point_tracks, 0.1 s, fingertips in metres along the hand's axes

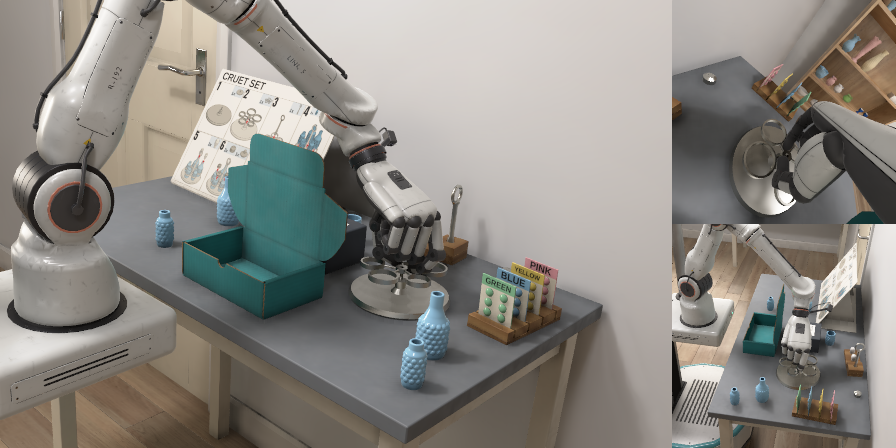R 114 82 1364, -9 95 31, 77 27 -58, 4, tips 24 51 154, 25 87 156, 9 64 89, -14 61 79, -31 59 72. Base. Camera 1388, 8 -94 -35
0: (408.6, 204.7, 1.326)
1: (394.9, 268.2, 1.371)
2: (406.1, 272.3, 1.357)
3 thumb: (0.024, 0.051, 0.154)
4 index: (0.025, 0.087, 0.156)
5 middle: (0.009, 0.064, 0.089)
6 ring: (-0.014, 0.061, 0.079)
7 little: (-0.031, 0.059, 0.072)
base: (0.000, 0.000, 0.000)

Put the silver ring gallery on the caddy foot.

0: (408.5, 205.4, 1.327)
1: (395.8, 269.2, 1.370)
2: (405.1, 272.6, 1.359)
3 thumb: (0.025, 0.061, 0.149)
4 index: (0.027, 0.078, 0.151)
7 little: (-0.030, 0.059, 0.073)
